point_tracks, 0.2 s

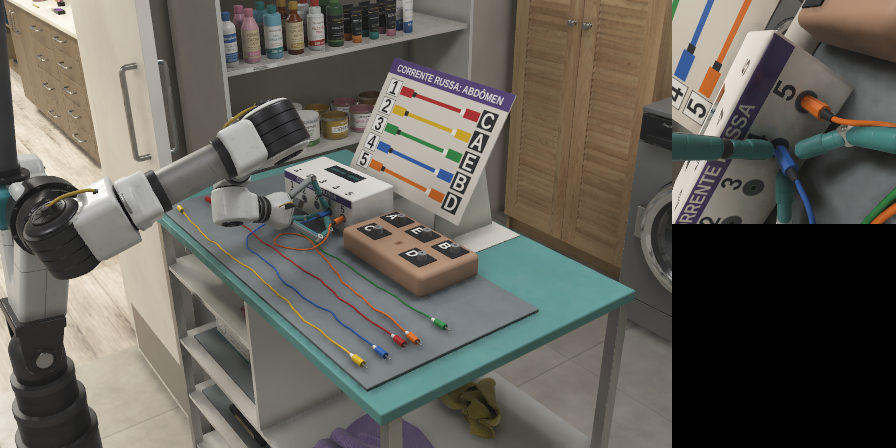R -9 -24 1841, 74 4 67, -24 95 22, 21, tips 0 -16 167, 15 9 167, -14 9 167. Base. Camera 832, -4 -90 -44
0: (292.0, 210.6, 1.761)
1: (333.2, 204.9, 1.836)
2: (329.1, 221.1, 1.845)
3: (0.000, -0.016, 0.167)
4: (0.015, 0.009, 0.167)
5: (-0.014, 0.009, 0.167)
base: (0.000, 0.000, 0.000)

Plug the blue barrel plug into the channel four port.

0: (290.5, 212.1, 1.760)
1: (331.8, 206.0, 1.836)
2: (327.6, 222.6, 1.845)
